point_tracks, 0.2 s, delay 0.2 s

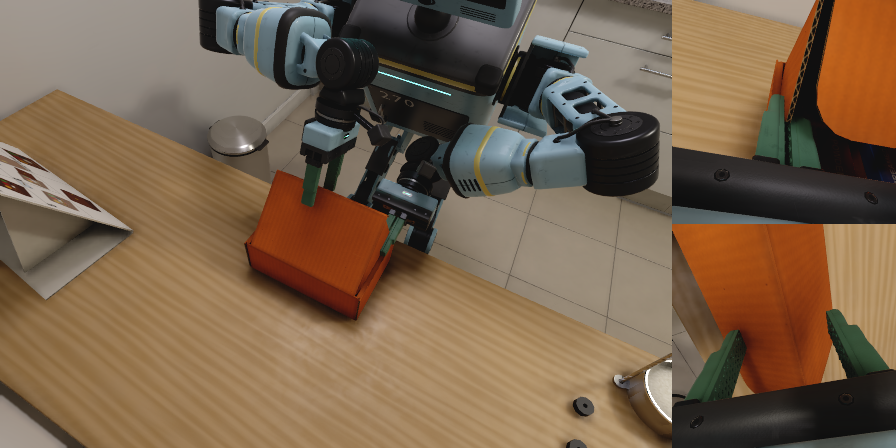R -28 -58 682, -21 83 51, -43 39 -82, 70. L 81 41 710, -48 80 -36, -88 -40 28, 2. Base. Camera 1474, 4 -62 -78
0: (333.7, 121.9, 0.621)
1: (330.4, 181.3, 0.719)
2: (306.1, 198.1, 0.646)
10: (408.3, 193.9, 0.753)
11: (375.0, 243.6, 0.713)
12: (386.3, 248.8, 0.707)
base: (0.000, 0.000, 0.000)

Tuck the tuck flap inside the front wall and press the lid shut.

0: (328.7, 138.8, 0.631)
1: (320.3, 200.2, 0.712)
2: (302.3, 211.4, 0.654)
10: (408.1, 193.7, 0.752)
11: (375.6, 244.0, 0.712)
12: (385.8, 248.6, 0.707)
